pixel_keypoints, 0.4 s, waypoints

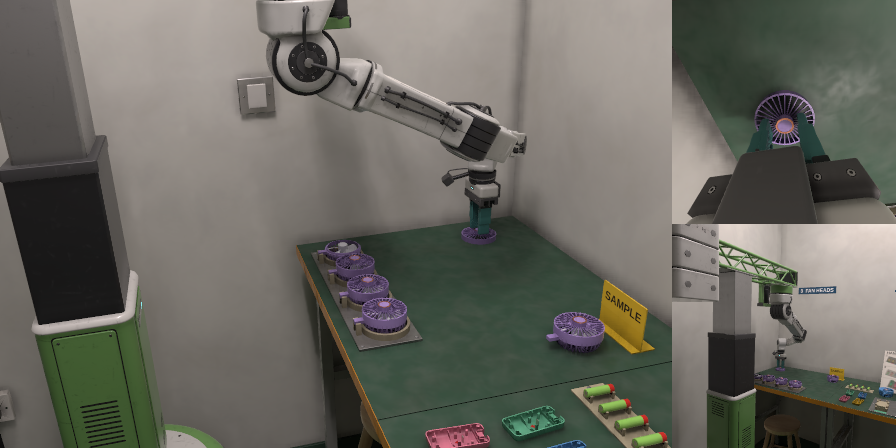R 372 5 1641, 4 92 38, 23 36 -90, 37. Base. Camera 672, -4 -93 -38

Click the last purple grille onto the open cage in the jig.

R643438501639500494644507508 B500500500
